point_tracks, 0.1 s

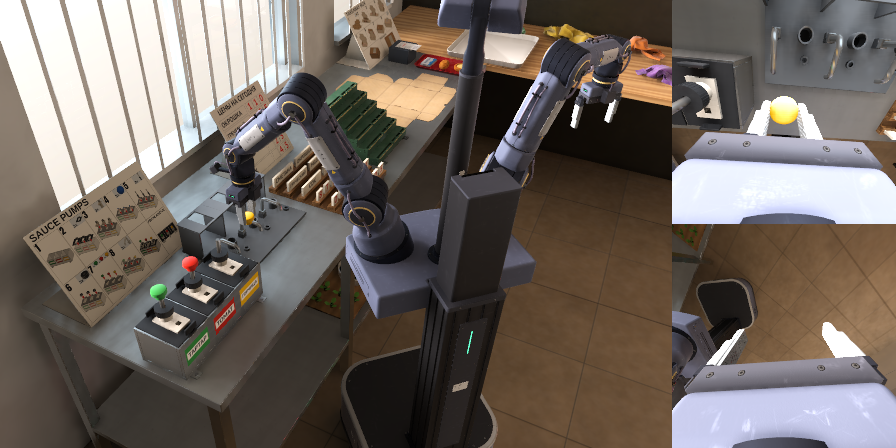R 772 -312 1783, 0 79 62, 95 -19 24, 110. L -257 -22 1712, 0 79 62, 46 -55 70, 37. Base. Camera 1232, 0 -79 -62
0: (602.1, 82.4, 1.709)
1: (572.5, 122.7, 1.767)
2: (609.1, 116.5, 1.799)
10: (242.4, 180.9, 1.638)
11: (251.8, 210.0, 1.732)
12: (240.6, 220.6, 1.692)
base: (0.000, 0.000, 0.000)

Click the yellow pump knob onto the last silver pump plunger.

0: (602.3, 82.5, 1.709)
1: (572.6, 122.7, 1.767)
2: (609.2, 116.6, 1.799)
10: (231.9, 182.3, 1.587)
11: (241.0, 213.5, 1.676)
12: (231.7, 222.2, 1.645)
